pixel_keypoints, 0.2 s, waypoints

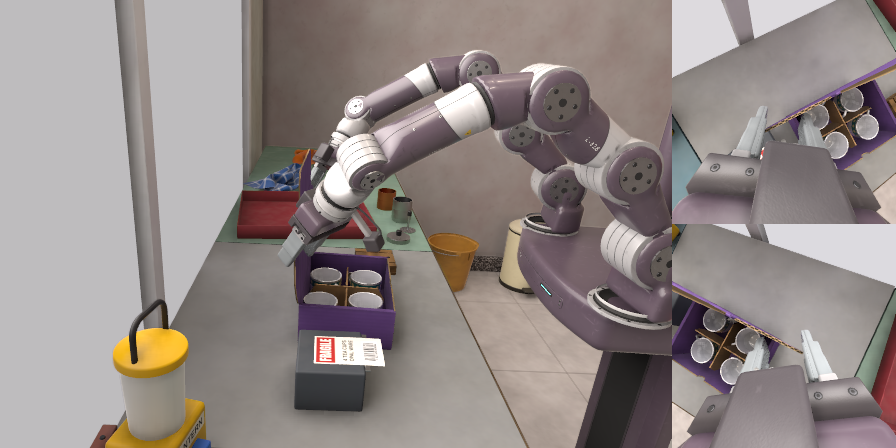R -52 -66 1166, -50 86 -5, -58 -29 76, 46. L -65 47 861, -47 60 64, 63 -27 72, 44. Base. Camera 566, 6 -93 -36

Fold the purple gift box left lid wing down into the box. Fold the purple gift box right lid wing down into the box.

R506391497487461501473452498 L500473505476531499454547501
